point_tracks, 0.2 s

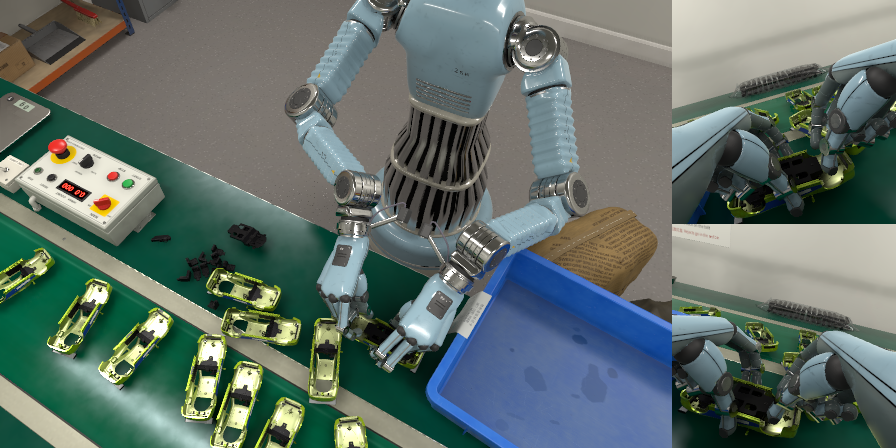R 48 181 901, 40 72 57, -48 69 -54, 3, tips 18 69 126, 16 110 127, 6 67 81, -9 63 69, -21 62 59. L 95 212 901, -38 39 84, 47 -70 54, 49, tips 15 -54 128, 25 -120 128, 7 -120 127, -10 -64 58, -22 -63 51. Camera 898, -1 -57 -82
0: (335.3, 277.7, 0.833)
1: (363.5, 315.3, 0.907)
2: (358.0, 325.0, 0.895)
3: (0.018, 0.069, 0.126)
4: (0.016, 0.110, 0.127)
5: (0.006, 0.067, 0.081)
6: (-0.009, 0.063, 0.069)
7: (-0.021, 0.062, 0.059)
10: (420.0, 322.8, 0.800)
11: (393.4, 321.5, 0.919)
12: (378.1, 352.4, 0.882)
13: (0.015, -0.054, 0.128)
14: (0.025, -0.120, 0.128)
15: (0.007, -0.120, 0.127)
16: (-0.010, -0.064, 0.058)
17: (-0.022, -0.063, 0.051)

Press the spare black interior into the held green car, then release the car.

0: (335.5, 277.6, 0.832)
1: (363.8, 314.8, 0.907)
2: (357.8, 325.4, 0.894)
3: (0.016, 0.068, 0.127)
4: (0.016, 0.107, 0.127)
5: (0.007, 0.069, 0.082)
6: (-0.009, 0.063, 0.071)
7: (-0.021, 0.061, 0.062)
10: (419.9, 323.0, 0.801)
11: (391.8, 324.9, 0.916)
12: (379.6, 349.3, 0.886)
13: (0.016, -0.070, 0.127)
14: (0.024, -0.108, 0.126)
15: (0.006, -0.106, 0.125)
16: (-0.010, -0.065, 0.057)
17: (-0.021, -0.062, 0.051)
